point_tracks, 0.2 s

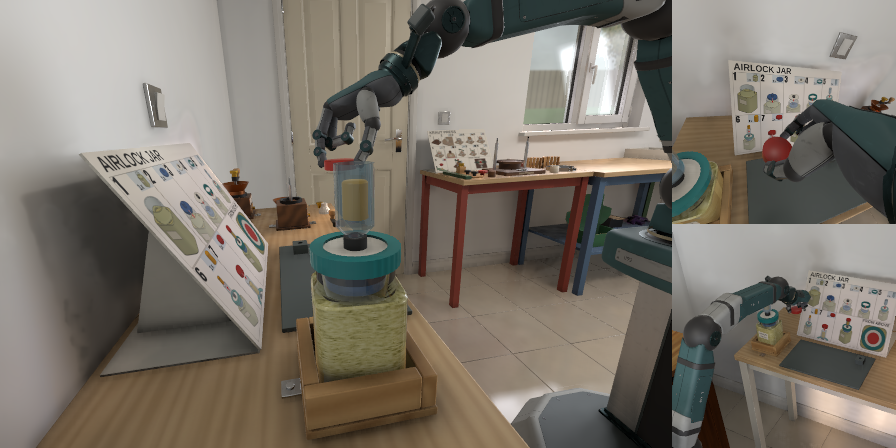R 6 -94 445, -18 97 -17, -90 -9 42, 27, tips 16 17 124, 15 74 126, 7 45 66. Camera 267, -4 -96 -28
0: (353.2, 82.3, 0.466)
1: (354.3, 157.2, 0.436)
2: (324.6, 157.1, 0.455)
3: (0.016, 0.017, 0.124)
4: (0.015, 0.074, 0.126)
5: (0.007, 0.045, 0.066)

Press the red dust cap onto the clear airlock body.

0: (354.7, 57.8, 0.412)
1: (353.8, 141.4, 0.384)
2: (330.1, 141.9, 0.395)
3: (0.016, 0.024, 0.123)
4: (0.016, 0.066, 0.125)
5: (0.007, 0.045, 0.065)
